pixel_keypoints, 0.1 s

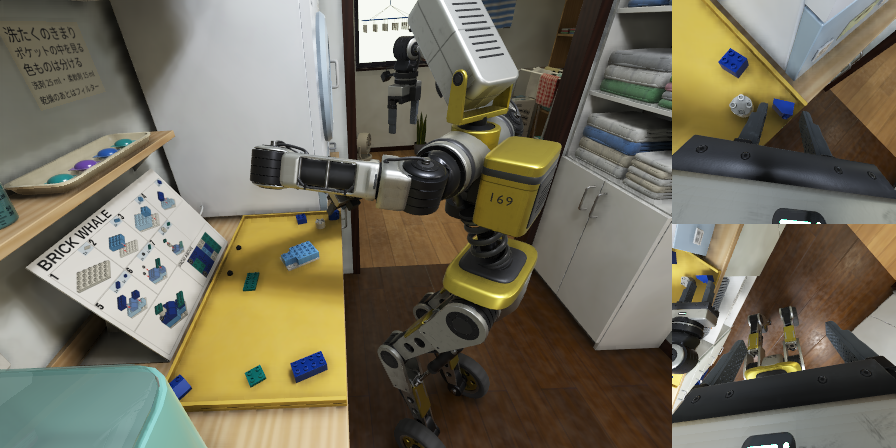R 210 -310 990, 6 84 53, 67 -43 61, 110. L 3 -51 1037, -33 39 86, 80 -36 47, 45. Base. Camera 571, -6 -84 -53

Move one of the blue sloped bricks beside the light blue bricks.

R568289500 L513454512507474511491484511 B500500500
